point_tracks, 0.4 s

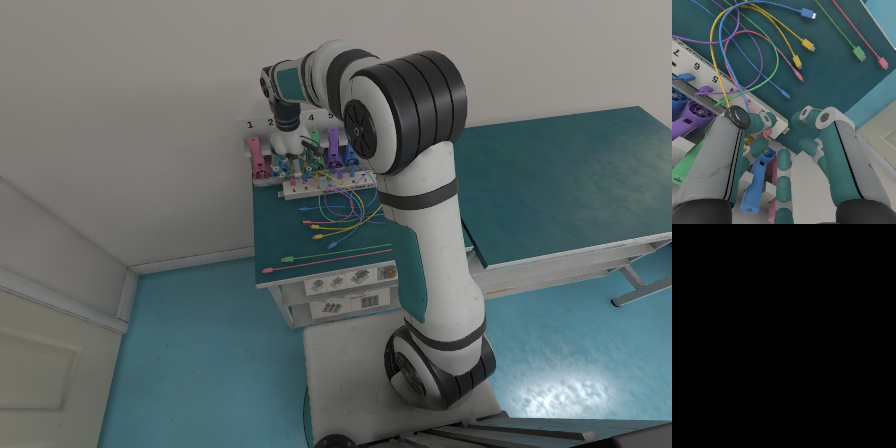R -115 -156 800, 1 58 82, -100 -4 4, 41, tips 0 -29 147, 27 -9 147, 17 23 147, -17 23 147, -28 -8 146. Base. Head -10 56. Camera 756, 0 -56 -83
0: (289.0, 133.7, 0.702)
1: (305.6, 169.1, 0.799)
2: (284.5, 168.3, 0.801)
3: (0.000, -0.029, 0.147)
4: (0.027, -0.009, 0.147)
5: (0.017, 0.023, 0.147)
6: (-0.017, 0.023, 0.147)
7: (-0.028, -0.008, 0.146)
base: (0.000, 0.000, 0.000)
head: (-0.172, 0.973)

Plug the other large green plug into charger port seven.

0: (280.7, 158.0, 0.658)
1: (296.3, 197.5, 0.744)
2: (280.8, 186.7, 0.768)
3: (0.000, -0.028, 0.147)
5: (0.017, 0.023, 0.146)
